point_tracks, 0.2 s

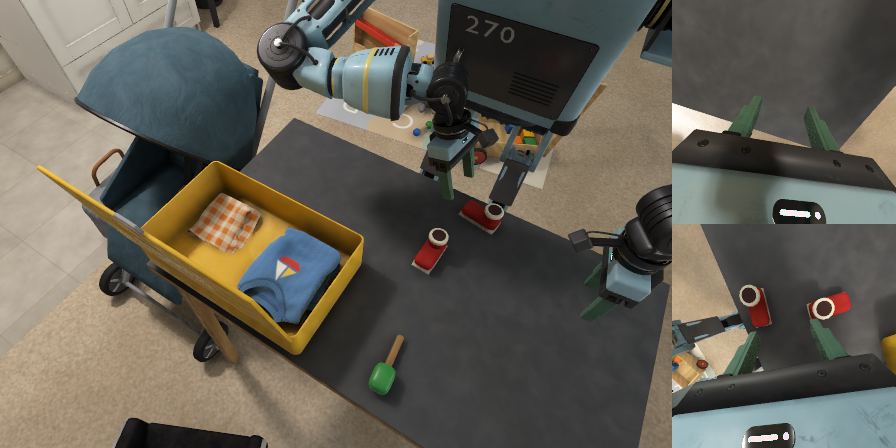R 253 -86 865, 27 73 62, -66 61 -44, 70. L 433 125 710, -5 63 78, 44 -68 58, 60. Base. Camera 806, 0 -57 -82
0: (452.0, 130.7, 0.790)
1: (469.0, 169.1, 0.885)
2: (445.8, 194.1, 0.846)
10: (633.6, 256.7, 0.616)
11: (592.9, 278.8, 0.733)
12: (588.8, 316.2, 0.686)
base: (0.000, 0.000, 0.000)

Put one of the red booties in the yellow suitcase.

0: (460.4, 130.6, 0.802)
1: (477.7, 168.4, 0.895)
2: (455.4, 193.4, 0.856)
10: (633.8, 256.8, 0.617)
11: (592.9, 278.8, 0.733)
12: (588.7, 316.1, 0.686)
